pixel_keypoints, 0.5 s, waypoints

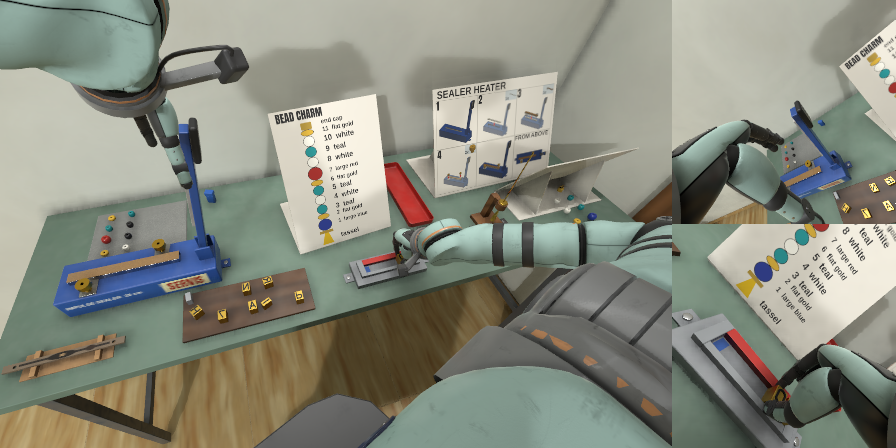R 156 79 758, 3 64 77, -33 -72 61, 8, tips 13 25 105, 13 54 105, 6 38 53. L -195 -79 372, -3 65 76, 59 62 -51, 81, tips 13 10 103, 18 -89 104, 3 -90 105. Base. Camera 661, 3 -65 -76

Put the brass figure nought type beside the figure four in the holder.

R572501501566552504562542498t500500500i500501500m500500501 L285235500 B500500500
